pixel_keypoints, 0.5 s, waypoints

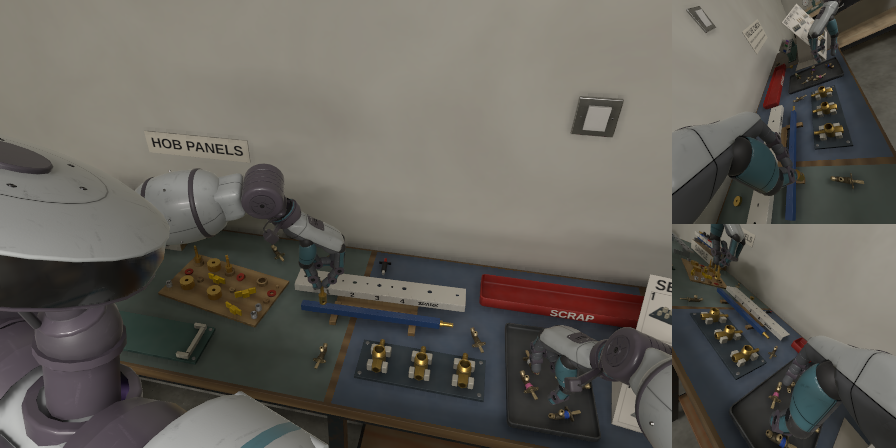R 397 295 1028, -5 75 66, -19 -66 73, 28, tips 21 24 153, 22 91 155, 9 54 93. L -34 119 1184, -5 81 58, -97 9 -21, 0, tips 31 -50 153, 31 -68 152, 8 -44 93. Base. Camera 954, -3 -81 -59

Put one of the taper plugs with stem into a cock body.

R728672499713744502702715498t500501500i500499500m500500500 L528561445521633442528626449t502483494i498511495m500500500 B500500500
